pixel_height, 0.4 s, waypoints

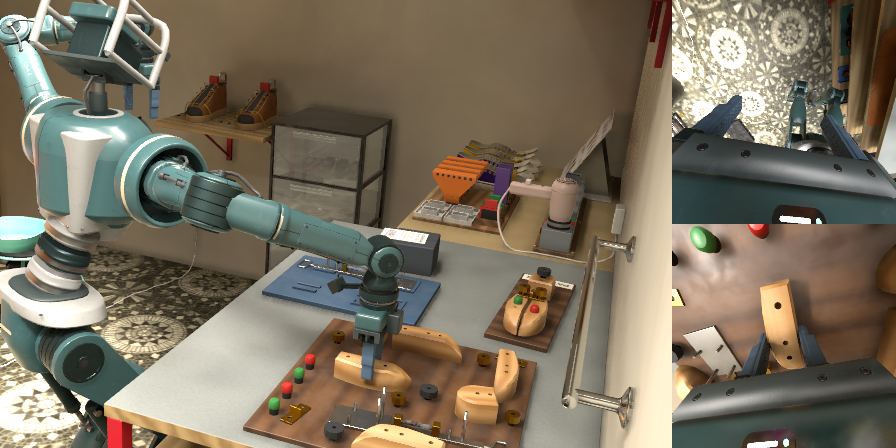R 113 685 1236, 0 100 -2, 32 1 95, 40. L -473 412 2006, 0 100 0, 70 0 -72, 110. Base. Camera 728, 2 32 95, 100 -7 0

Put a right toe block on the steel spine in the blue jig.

R371356062500500500488
